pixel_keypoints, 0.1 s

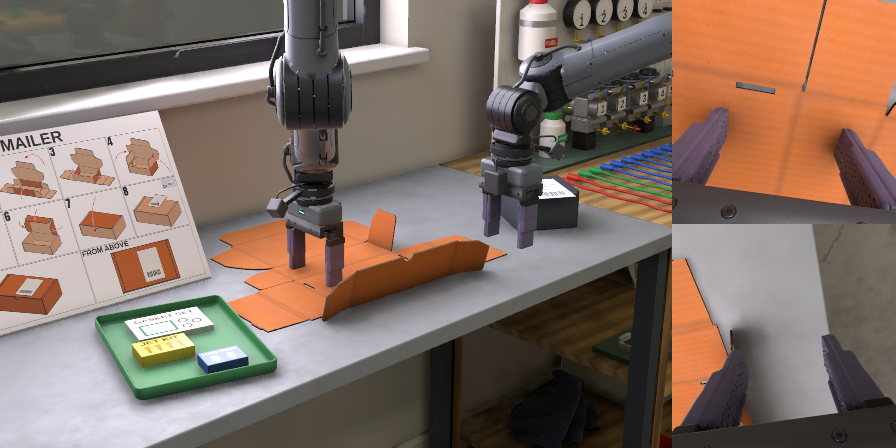R 283 17 1711, 1 95 32, 61 25 -75, 64. L -35 77 1760, 1 95 33, -61 -25 75, 93. Base. Camera 659, -1 -95 -32

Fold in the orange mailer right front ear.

R669422506649517506686537506 L480481499461567500503597497 B500500500
